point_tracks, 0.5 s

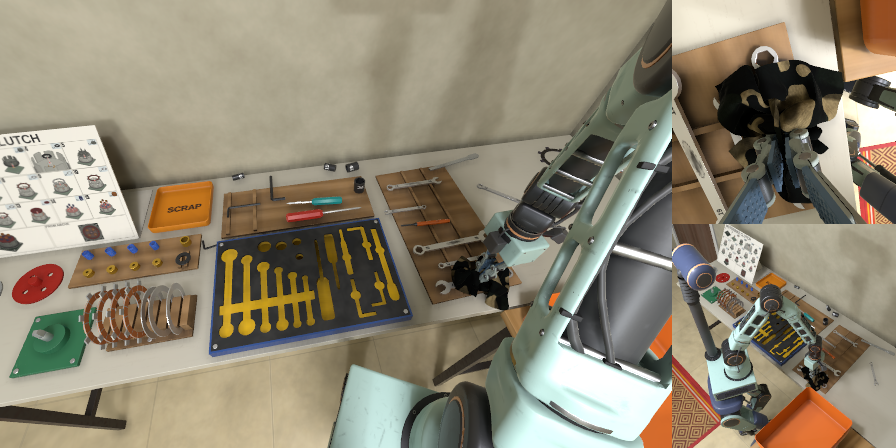R 353 118 705, -1 61 79, 22 78 -59, 4. Base. Camera 680, 0 -61 -80
0: (505.6, 244.9, 0.610)
1: (479.5, 268.0, 0.712)
2: (484.8, 276.9, 0.698)
base: (0.000, 0.000, 0.000)

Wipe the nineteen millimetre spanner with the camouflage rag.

0: (490.7, 248.3, 0.606)
1: (467.6, 271.7, 0.707)
2: (471.7, 279.1, 0.695)
